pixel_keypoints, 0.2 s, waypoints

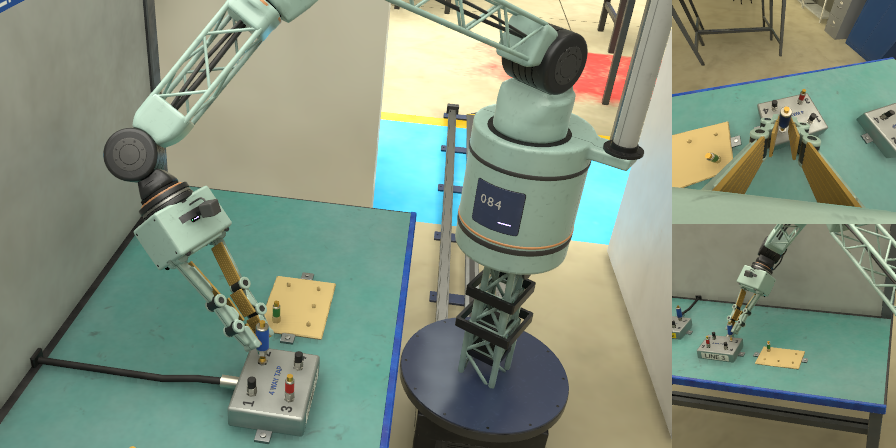R -135 174 1212, 55 83 5, -57 42 -71, 19. Base. Camera 1771, 5 -85 -53

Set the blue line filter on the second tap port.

R376571502420657496413667508 B500500500
